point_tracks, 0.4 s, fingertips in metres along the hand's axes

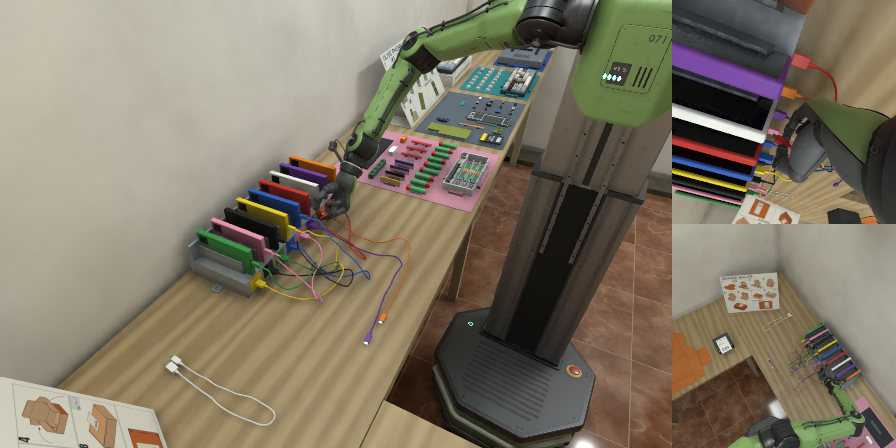R -52 -29 1156, -68 57 -46, 19 75 64, 1, tips 20 36 107, 20 57 107, 6 45 62, -10 43 56. Base. Camera 789, -2 -78 -63
0: (345.6, 188.6, 1.211)
1: (314.7, 209.4, 1.149)
2: (316.3, 215.2, 1.162)
3 thumb: (0.020, 0.036, 0.107)
4 index: (0.020, 0.057, 0.107)
5 middle: (0.006, 0.045, 0.062)
6 ring: (-0.010, 0.043, 0.056)
base: (0.000, 0.000, 0.000)

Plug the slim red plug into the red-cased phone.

0: (346.9, 188.7, 1.207)
1: (315.5, 209.9, 1.148)
2: (317.1, 215.4, 1.161)
3 thumb: (0.022, 0.046, 0.102)
4 index: (0.021, 0.049, 0.102)
6 ring: (-0.010, 0.043, 0.055)
